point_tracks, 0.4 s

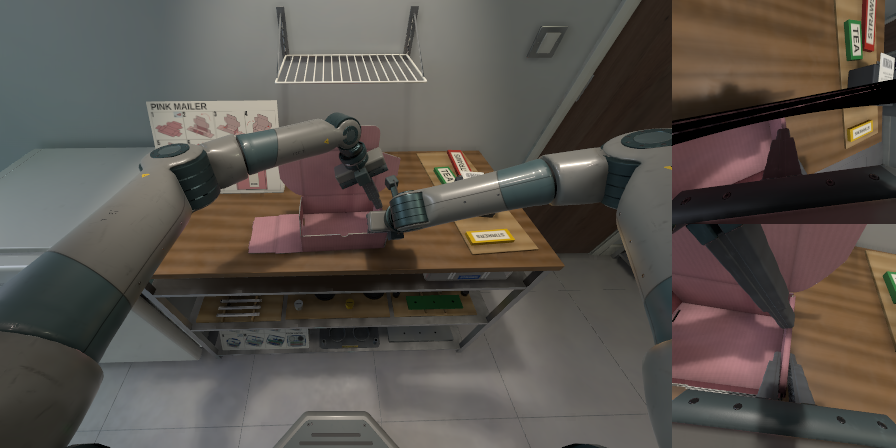R 136 14 775, -5 15 99, 100 -6 6, 13. L 124 -61 767, 43 58 69, 90 -35 -27, 0. Base. Head 0 47. Camera 606, 0 -68 -73
0: (390.9, 221.5, 0.657)
1: (375.1, 228.1, 0.774)
2: (385.9, 227.5, 0.776)
10: (362.3, 173.6, 0.684)
11: (379.9, 201.2, 0.765)
12: (373.6, 203.6, 0.770)
base: (0.000, 0.000, 0.000)
head: (0.000, 0.820)

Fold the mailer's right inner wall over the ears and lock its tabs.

0: (390.4, 220.4, 0.658)
1: (372.0, 227.8, 0.774)
2: (388.1, 226.8, 0.777)
10: (363.7, 167.5, 0.671)
11: (380.3, 196.6, 0.753)
12: (373.8, 199.0, 0.758)
